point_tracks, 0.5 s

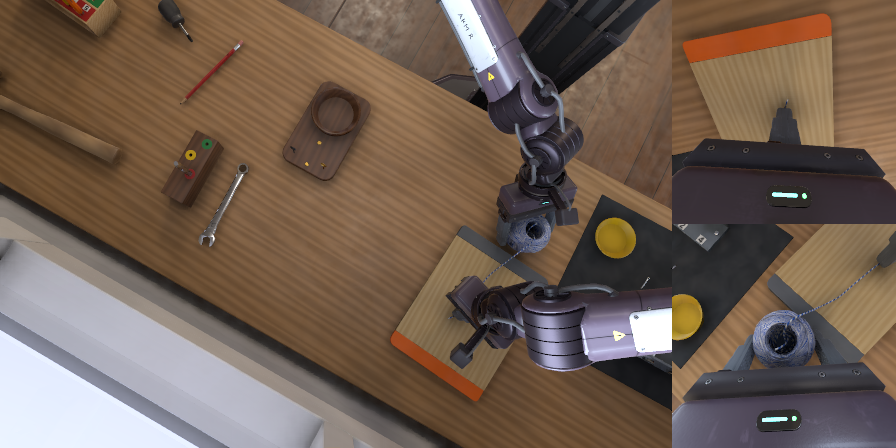R 345 14 818, 14 62 77, -97 26 -3, 78. L 222 158 795, -10 21 97, -66 -75 9, 0. Base. Camera 838, 1 -13 -99
0: (537.8, 185.7, 0.725)
1: (549.7, 223.8, 0.819)
2: (498.4, 237.6, 0.816)
10: (489.8, 310.7, 0.679)
11: (456.4, 307.7, 0.796)
12: (464.1, 316.3, 0.795)
base: (0.000, 0.000, 0.000)

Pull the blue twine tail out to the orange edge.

0: (537.8, 185.6, 0.725)
1: (547.5, 224.4, 0.819)
2: (500.6, 237.0, 0.816)
10: (479.1, 346.4, 0.670)
11: (441.5, 347.1, 0.782)
12: (450.2, 355.2, 0.781)
